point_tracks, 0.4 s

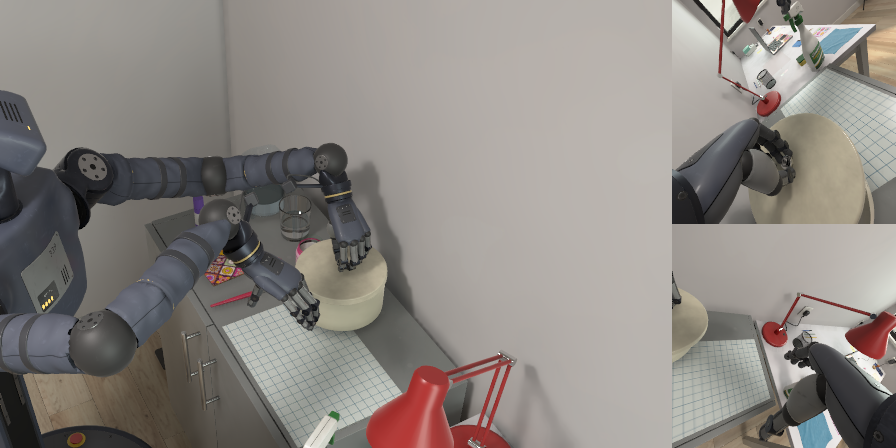R -97 154 1545, -3 77 64, 96 19 -18, 96, tips 15 -12 123, 21 106 124, 4 106 125, -13 107 122, -28 104 102. L 12 82 1820, -3 78 63, -41 -58 70, 13, tips 14 -31 124, 22 -59 125, 4 -58 125, -12 -53 122, -28 -55 109. Camera 2169, 3 -77 -64
0: (281.2, 258.7, 1.469)
1: (251.8, 300.8, 1.556)
2: (312.2, 314.2, 1.534)
3: (0.015, -0.012, 0.123)
4: (0.021, 0.106, 0.124)
5: (0.004, 0.106, 0.125)
6: (-0.013, 0.107, 0.122)
7: (-0.028, 0.104, 0.102)
10: (342.5, 217.5, 1.744)
11: (337.3, 256.4, 1.831)
12: (343.7, 265.7, 1.808)
13: (0.014, -0.031, 0.124)
14: (0.022, -0.059, 0.125)
15: (0.004, -0.058, 0.125)
16: (-0.012, -0.053, 0.122)
17: (-0.028, -0.055, 0.109)

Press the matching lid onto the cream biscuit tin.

0: (281.1, 258.8, 1.468)
1: (251.7, 300.9, 1.555)
2: (312.1, 314.3, 1.534)
10: (343.6, 214.4, 1.773)
11: (339.7, 254.5, 1.855)
12: (343.5, 260.1, 1.841)
13: (0.017, -0.041, 0.122)
14: (0.020, -0.053, 0.124)
15: (0.004, -0.056, 0.125)
